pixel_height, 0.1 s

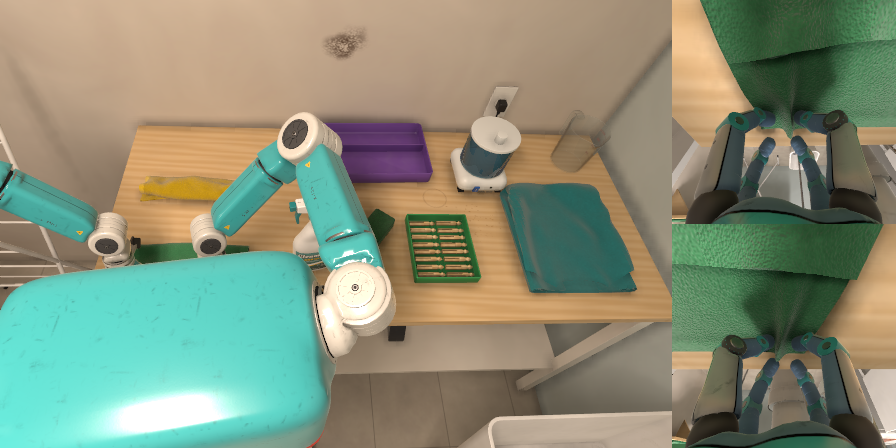R -211 973 421, 0 97 -25, 73 -17 -66, 30, tips 0 -23 123, 20 0 123, 0 20 123, -17 0 124. L -406 974 414, 1 97 -25, 69 17 70, 34, tips 0 24 123, 22 0 122, 0 -23 123, -20 0 123. Base. Camera 992, 6 83 56, 100 -7 0

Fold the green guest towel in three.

R219299015499500499491t500505500i496500501m500495500r506500500 L135300013499500501493t500496500i497500501m500504500r505500500
